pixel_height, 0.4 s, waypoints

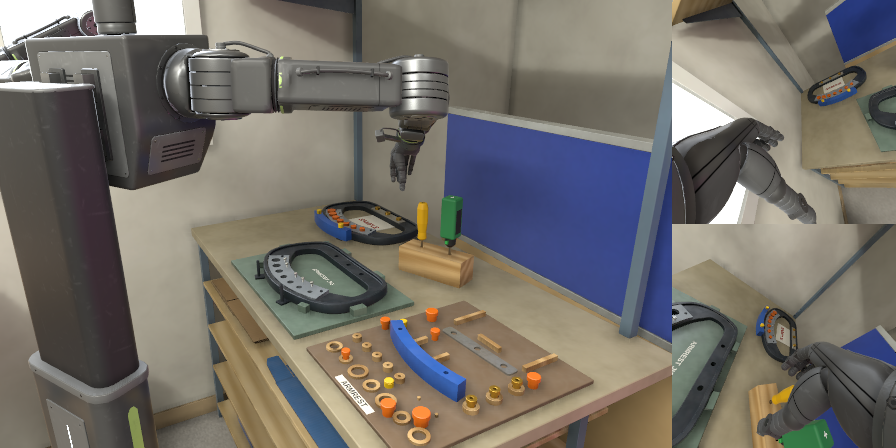R 146 328 1233, 0 100 0, -10 0 99, 65, tips 13 0 105, 18 78 105, 3 78 105, -10 79 102, -23 80 90. L -522 120 1419, 0 100 0, -54 1 -84, 81, tips 13 10 103, 18 -89 104, 3 -90 105, -11 -90 102, -24 -88 86. Base. Camera 609, -1 33 94, 100 2 0

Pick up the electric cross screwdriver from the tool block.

R434180273500560499499t500499500i500500500m500500500r500500500l500500500 L139092488500500500500 B500500500
